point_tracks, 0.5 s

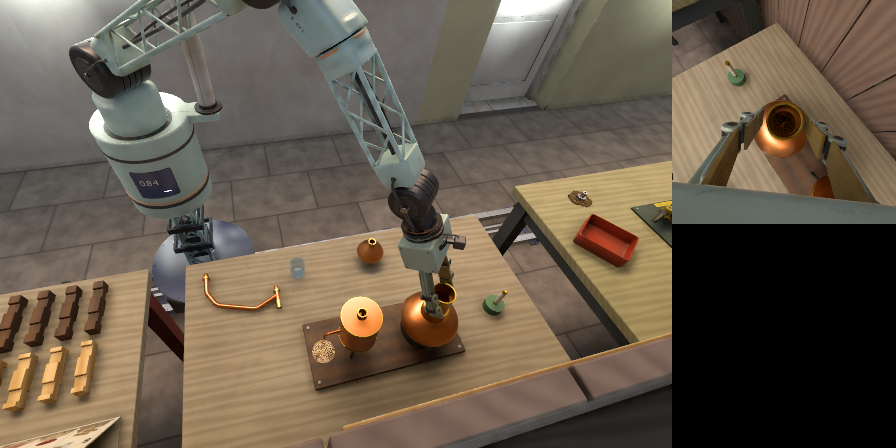R 276 190 900, 34 74 57, -49 66 -57, 81. Base. Camera 1027, 5 -63 -78
0: (431.9, 264.7, 0.831)
1: (446.0, 280.9, 0.928)
2: (433.9, 311.0, 0.871)
base: (0.000, 0.000, 0.000)

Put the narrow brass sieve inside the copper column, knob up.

0: (428.0, 258.7, 0.823)
1: (442.7, 275.7, 0.921)
2: (430.4, 305.6, 0.864)
